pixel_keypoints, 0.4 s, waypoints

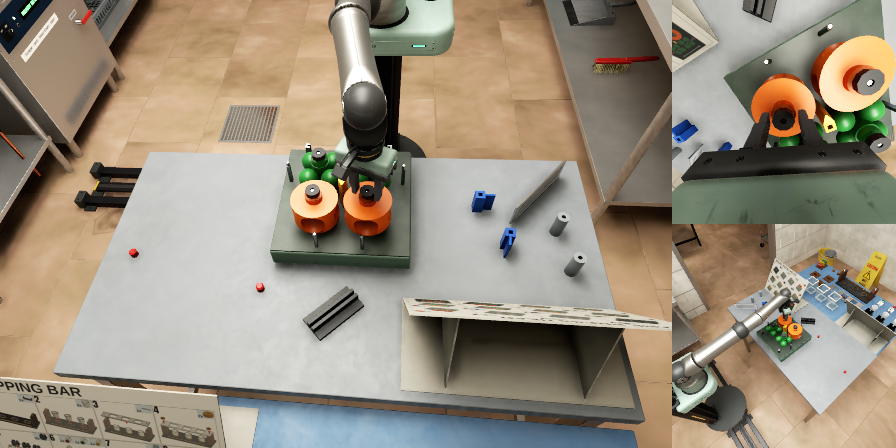R 64 -70 954, 7 57 82, -89 -33 31, 41. Base. Camera 912, -7 -57 -82

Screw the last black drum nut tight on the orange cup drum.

R528388499539452504522446495 B500500500
